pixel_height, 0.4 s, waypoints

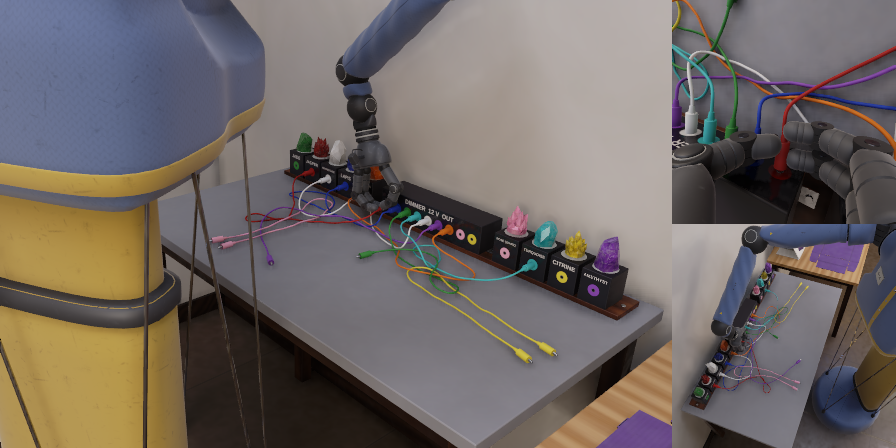R 131 685 1632, 21 93 -31, -72 36 60, 2, tips 0 -14 158, 15 8 161, -15 13 161. Base. Camera 723, 1 41 91, 100 -2 0

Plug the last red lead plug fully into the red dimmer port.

R383207040500500500498t500521485i500480486m500481488 B500500500
